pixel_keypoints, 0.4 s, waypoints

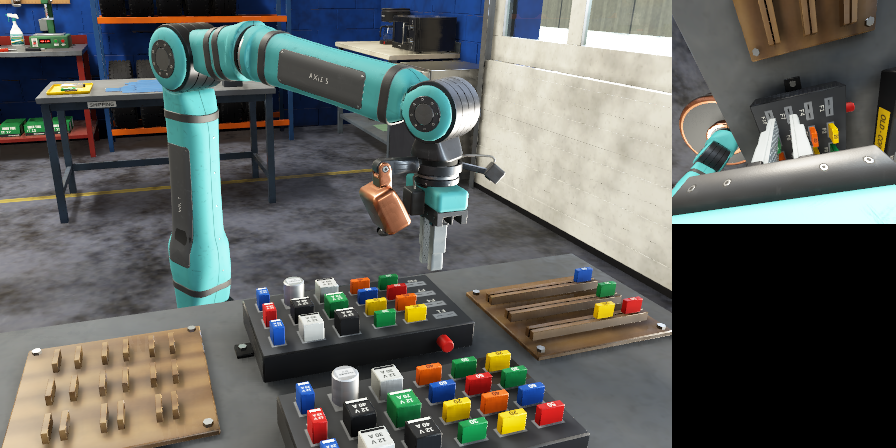R 143 52 914, -1 94 35, 30 34 -89, 18. Camera 460, 0 -93 -36

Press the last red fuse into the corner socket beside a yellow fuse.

R715448484698555485713571485
